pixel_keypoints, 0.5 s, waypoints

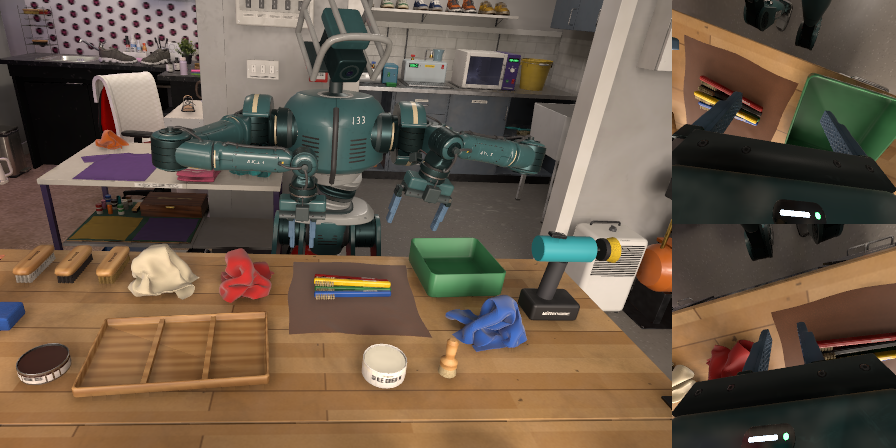R -86 45 1155, -6 90 42, 100 4 5, 36. L 189 -7 1135, -28 84 47, 95 17 26, 110. Base. Camera 604, 6 -90 -43

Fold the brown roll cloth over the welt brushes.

R466459500 L573425509591495495540491517 B500500500
